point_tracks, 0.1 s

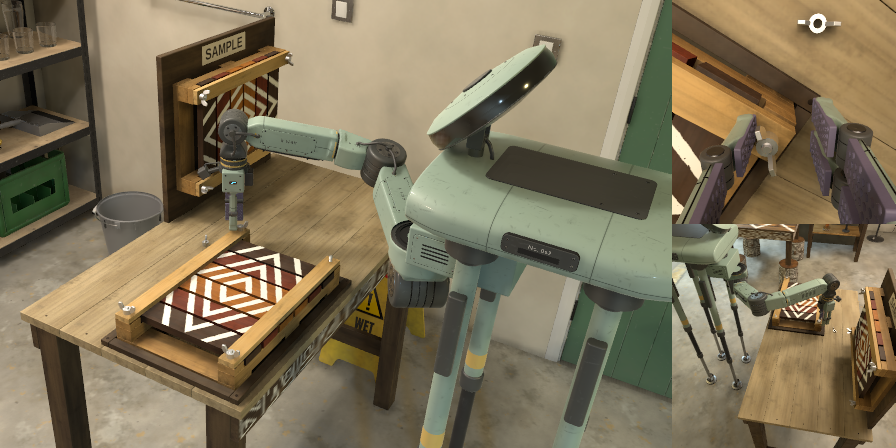R -255 -14 1827, -7 87 49, -8 -50 86, 41. Base. Camera 1006, 7 -87 -49
0: (232.8, 174.3, 1.768)
1: (232.2, 223.6, 1.801)
2: (233.3, 211.7, 1.854)
base: (0.000, 0.000, 0.000)

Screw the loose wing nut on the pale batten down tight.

0: (236.8, 177.2, 1.761)
1: (236.1, 226.6, 1.794)
2: (236.8, 214.6, 1.846)
